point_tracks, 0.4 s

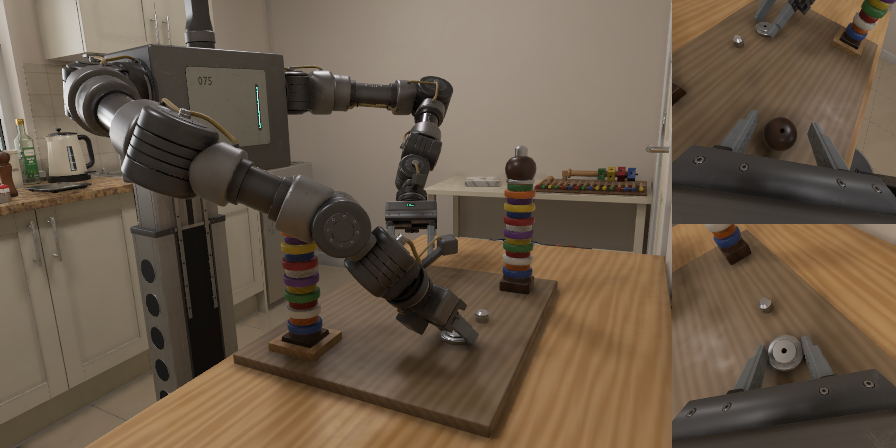R 189 166 775, 63 56 54, 56 16 -81, 48. L 157 61 1033, -10 84 -53, -98 1 20, 70. Camera 379, -5 -97 -22
0: (413.6, 291.8, 0.710)
1: (439.0, 321.3, 0.803)
2: (471.8, 335.5, 0.748)
10: (410.5, 205.3, 1.097)
11: (388.1, 252.1, 1.041)
12: (431.4, 252.1, 1.024)

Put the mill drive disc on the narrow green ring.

0: (409.3, 254.9, 0.698)
1: (437.7, 289.9, 0.787)
2: (466.1, 300.3, 0.740)
